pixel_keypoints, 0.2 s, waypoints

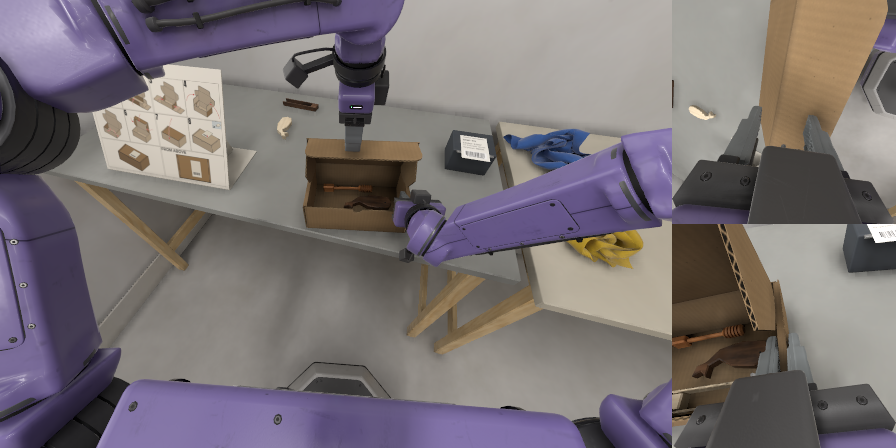R 176 -63 584, 6 -42 91, 100 6 -4, 13. L 33 -174 447, 2 32 95, -5 95 -31, 52. Base. Head 4 53. Camera 499, 0 -60 -80

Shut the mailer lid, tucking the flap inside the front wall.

R583489501566460500574461501 L519300533515399531516355522 B500500500
